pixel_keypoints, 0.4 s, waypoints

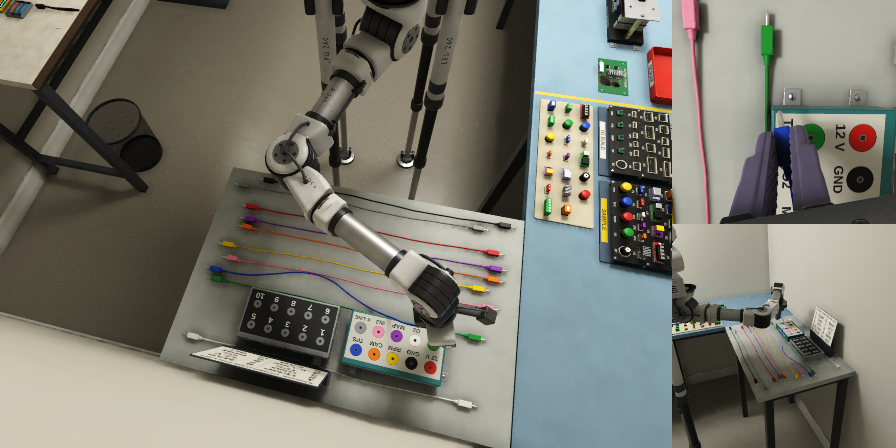R 218 216 837, 28 48 83, 0 87 -50, 11. Base. Camera 952, -5 -40 -92

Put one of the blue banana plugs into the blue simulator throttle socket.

R588633482569656483572670489 B500500500
